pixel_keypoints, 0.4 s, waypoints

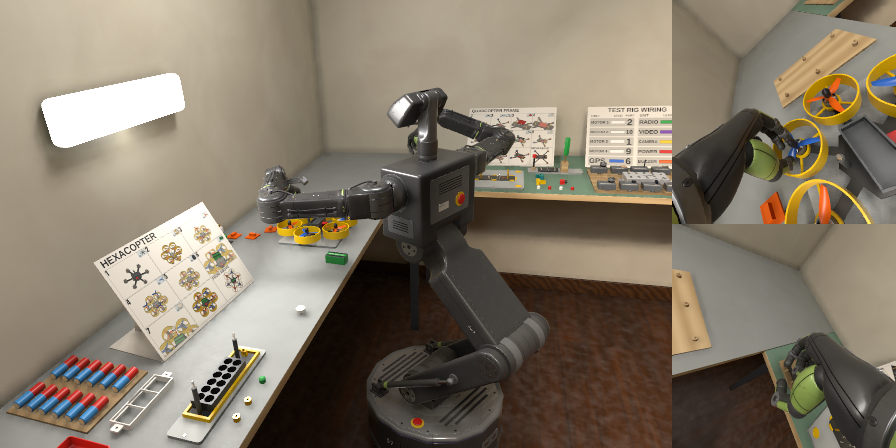R 343 -294 2091, 7 91 40, -37 -35 86, 11, tips 17 29 106, 18 65 108, 6 44 74, -10 40 66, -21 39 59. L -159 -51 1937, 9 89 45, -27 46 -85, 18, tips 14 -32 124, 24 -67 126, 6 -62 125, -10 -40 66, -22 -39 59. Base. Camera 1590, -8 -92 -39

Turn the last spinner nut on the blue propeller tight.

R578356499579397502577396497t500500500i499500500m501500499r500500500l500500500 L460438496464483498466477493t500499500i500509497m500501500r500500500l500500500 B500500500
